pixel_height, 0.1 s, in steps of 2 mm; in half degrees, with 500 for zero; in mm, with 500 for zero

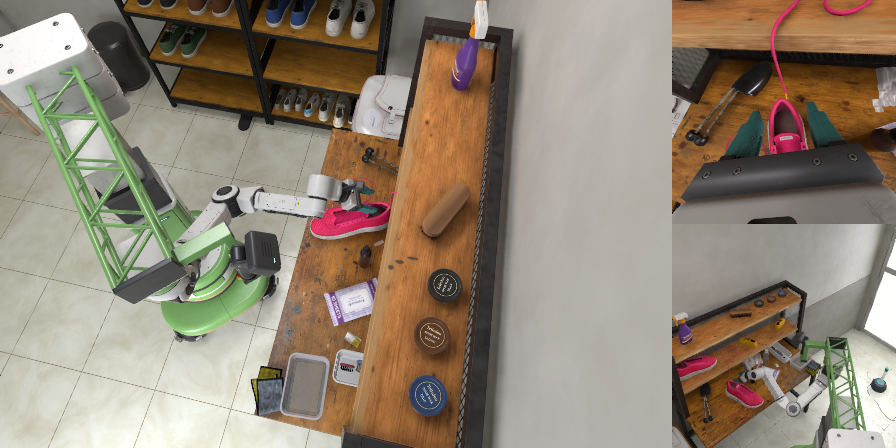R 108 1317 675, 76 64 10, 12 1 -99, 61. Camera 1517, -1 91 41, 100 1 0

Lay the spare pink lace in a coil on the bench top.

R375201095499500501472
